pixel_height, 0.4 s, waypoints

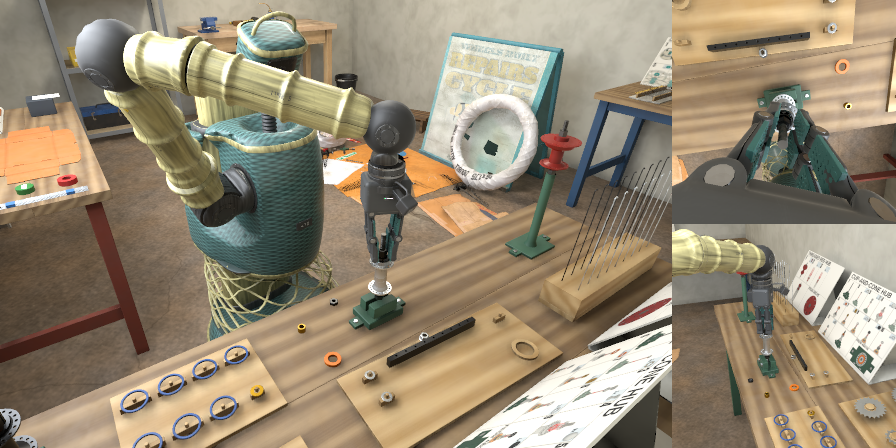R 89 451 656, 1 100 -2, -99 1 -12, 21. Base. Camera 622, 0 52 85, 100 0 0

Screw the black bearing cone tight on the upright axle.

R381246170499397501500 B500500500
